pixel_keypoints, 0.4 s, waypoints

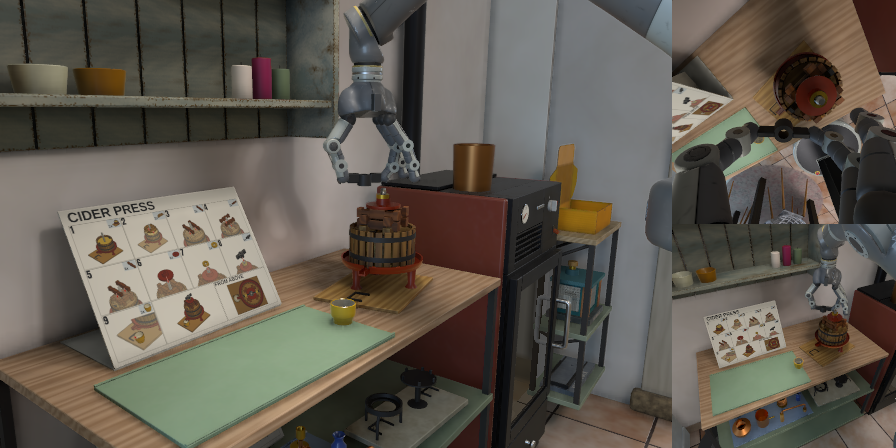R 58 -104 1102, -1 98 21, 96 -4 26, 65, tips 0 -46 176, 30 95 176, 0 42 178, -30 95 176. Camera 381, 0 -98 -20

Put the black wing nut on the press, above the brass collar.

R545330541529419534557417544t500521496i500500500m500469492r500500500
